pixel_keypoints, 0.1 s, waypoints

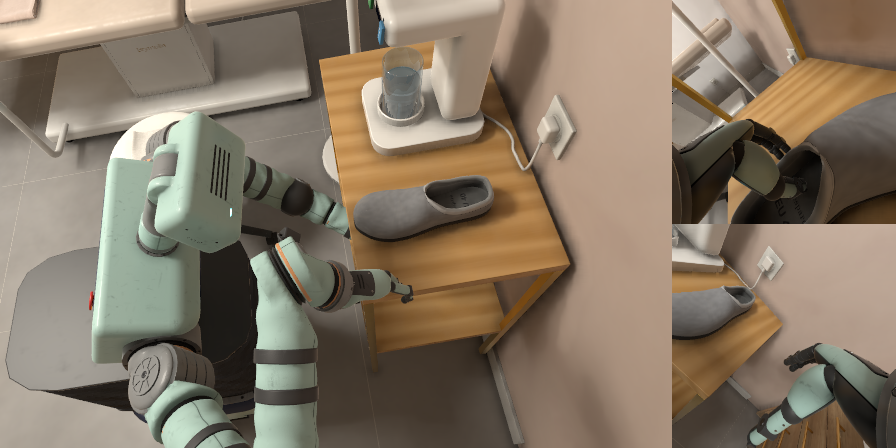R 53 112 701, 9 45 89, 99 -17 -1, 81, tips 13 -10 103, 18 89 104, 3 90 105. L 200 61 1364, 26 47 84, 14 84 -52, 37, tips 13 -14 105, 18 -64 105, 4 -65 105. Camera 1627, -9 -45 -89

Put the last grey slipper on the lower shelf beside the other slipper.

R531566500501618500566601500 L558485479565532477563507479t500500500i500500500m500500500
